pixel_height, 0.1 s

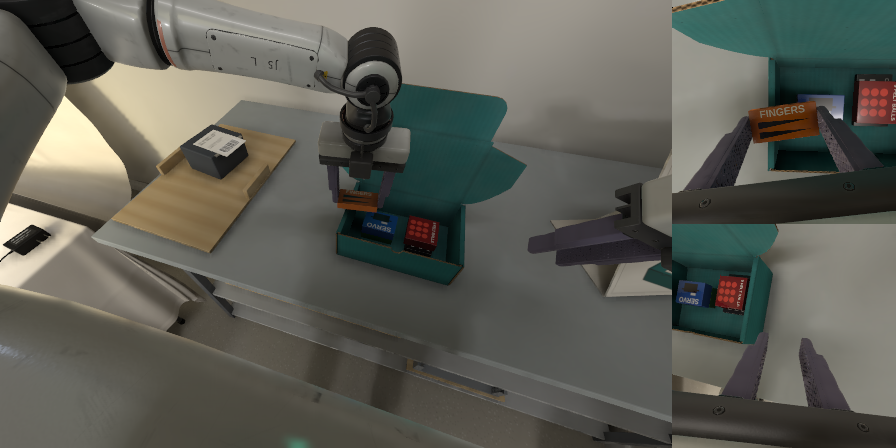R 321 323 202, -19 90 38, 91 31 -26, 39. L 44 370 356, 2 98 20, 99 1 -15, 78. Base. Head 17 52. Camera 484, 0 79 62, 100 0 0

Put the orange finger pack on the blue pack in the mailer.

R551250161500500500500 L377200112500514499492 B500500500 E499500
